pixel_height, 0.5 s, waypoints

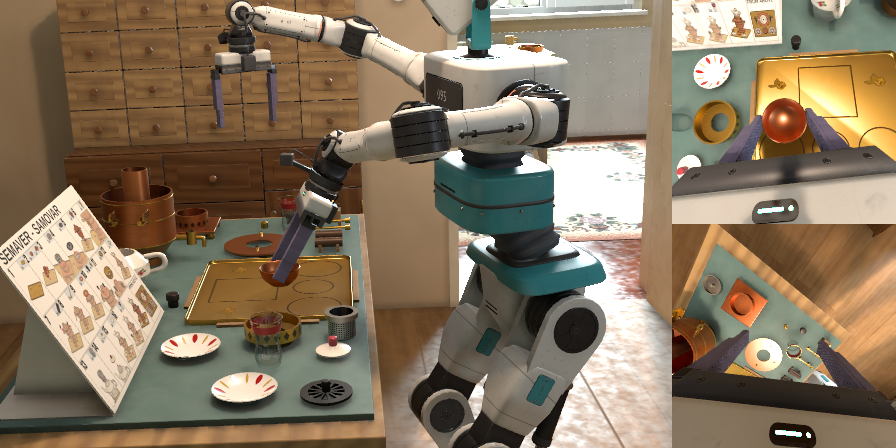R -237 389 2297, 0 100 0, 88 0 47, 128. L -134 581 1711, -50 86 -6, -11 0 99, 79. Base. Camera 675, -1 28 96, 100 4 0

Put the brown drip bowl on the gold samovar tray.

R246118286 L309261072500513500494 B500500500
